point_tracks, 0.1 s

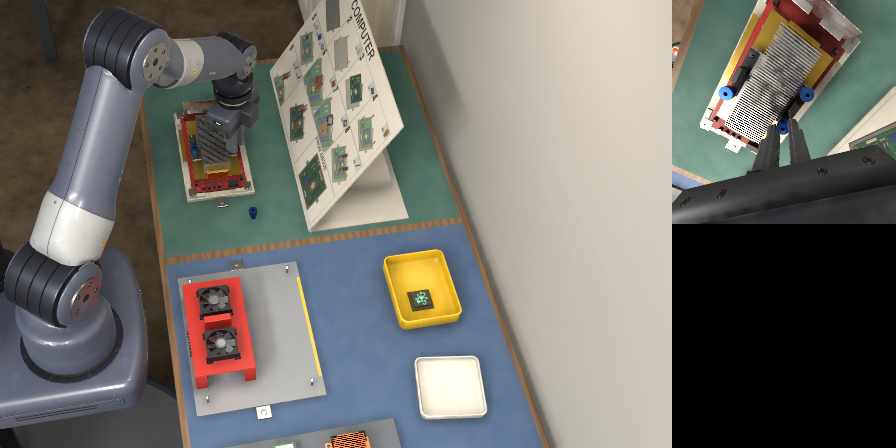R -191 -155 1837, -6 60 80, 45 -70 55, 14. Base. Camera 2269, 6 -59 -80
0: (232.3, 97.1, 1.741)
1: (229.6, 147.2, 1.828)
2: (238.7, 135.5, 1.846)
base: (0.000, 0.000, 0.000)

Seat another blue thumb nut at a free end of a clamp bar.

0: (232.0, 97.8, 1.741)
1: (227.8, 146.0, 1.830)
2: (239.6, 138.2, 1.843)
